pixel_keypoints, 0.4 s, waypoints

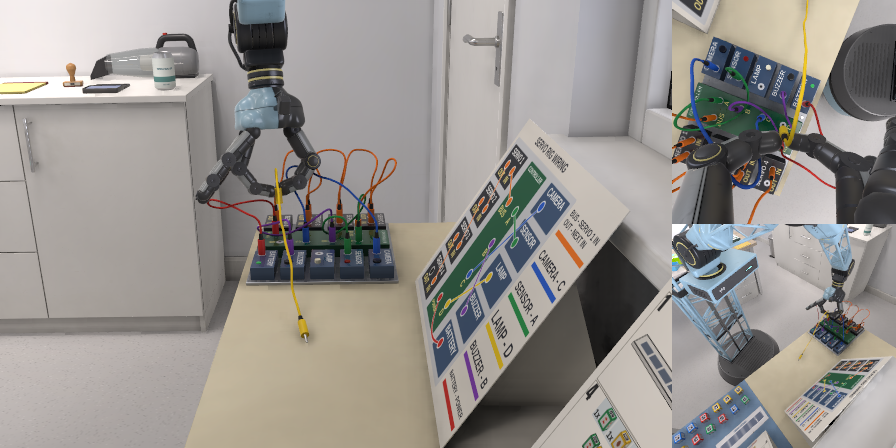R -98 -50 1204, 10 99 6, -95 11 -29, 3, tips 0 -15 158, 30 126 155, 0 12 161, -30 120 161. Base. Camera 463, -2 -94 -33

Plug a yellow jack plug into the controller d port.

R434384515447488515436490516t500516488i500500500m500473480r500502499 B500500500
